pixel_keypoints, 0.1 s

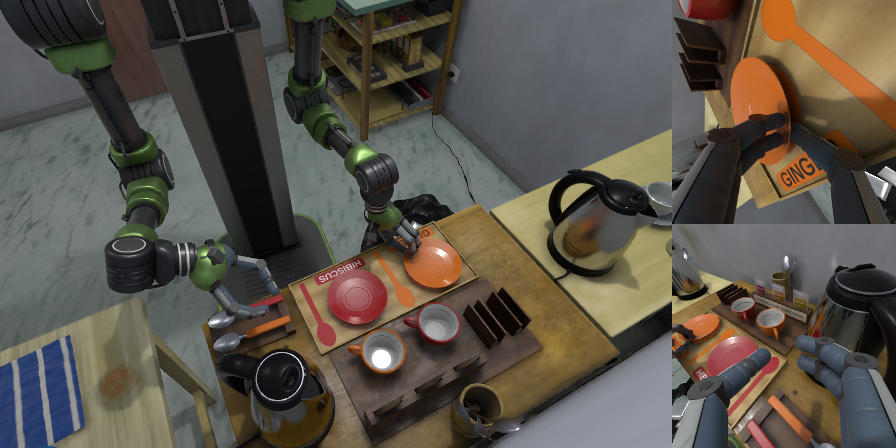R -130 138 737, 82 55 14, -40 74 -54, 26, tips 0 -22 146, 12 21 146, -12 21 146. L 183 65 995, 61 73 32, -57 12 81, 1, tips 0 11 146, 12 -7 146, -12 -7 146. Base. Camera 865, -3 -61 -80

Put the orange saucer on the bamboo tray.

R373558500436593502422628498t500500500i500500500m500500500 L541478497564532500572530494t500503500i500496500m500496500 B500500500
